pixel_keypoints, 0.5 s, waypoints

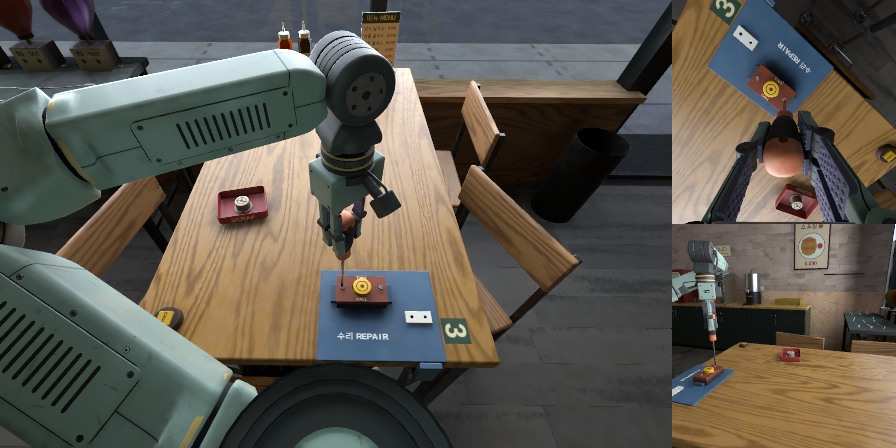R 13 16 497, 0 65 76, -79 47 -40, 30. Base. Head 0 50. Camera 596, 0 -64 -77

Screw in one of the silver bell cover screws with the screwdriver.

R508428499502499505510529494
